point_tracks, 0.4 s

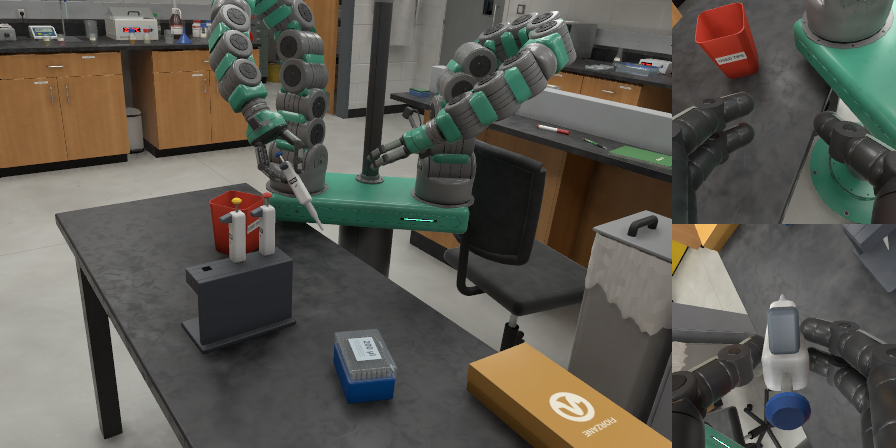R -102 -114 1264, 49 87 -12, -85 50 15, 19, tips 0 -18 144, 12 19 146, -12 19 146. L 108 -153 1396, -77 36 53, 53 -10 84, 40, tips 0 29 145, 12 -28 147, -12 -28 146. Camera 678, 5 -92 -40
0: (263.4, 125.7, 1.278)
1: (296.5, 167.0, 1.261)
2: (281.5, 176.1, 1.267)
3: (0.000, -0.018, 0.144)
4: (0.012, 0.019, 0.146)
5: (-0.012, 0.019, 0.146)
10: (420.6, 138.5, 1.333)
11: (384.6, 160.1, 1.422)
12: (373.2, 160.4, 1.371)
13: (0.000, 0.029, 0.145)
14: (0.012, -0.028, 0.147)
15: (-0.012, -0.028, 0.146)

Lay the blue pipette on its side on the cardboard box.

0: (297.4, 144.3, 1.234)
1: (328.9, 188.3, 1.209)
2: (318.8, 194.0, 1.209)
3: (0.000, 0.010, 0.130)
4: (0.012, -0.006, 0.135)
5: (-0.012, -0.006, 0.135)
10: (459.8, 133.3, 1.325)
11: (421.5, 155.2, 1.414)
12: (411.2, 155.4, 1.365)
